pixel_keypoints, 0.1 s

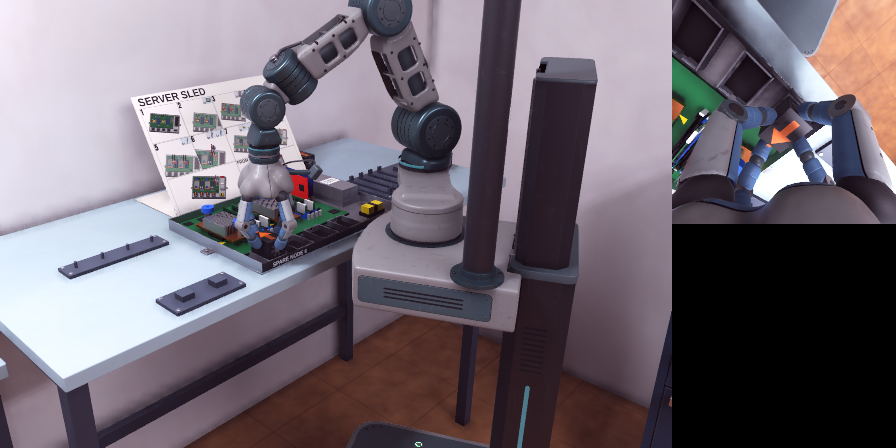R -136 24 1299, 0 92 39, -69 28 -67, 34, tips 0 -25 157, 35 0 157, 0 27 157, -37 0 157. Base. Camera 584, 0 -92 -39

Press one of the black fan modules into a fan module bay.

R429436501439516498424525505t500517492i474498489m500475487r526498489 B500500500
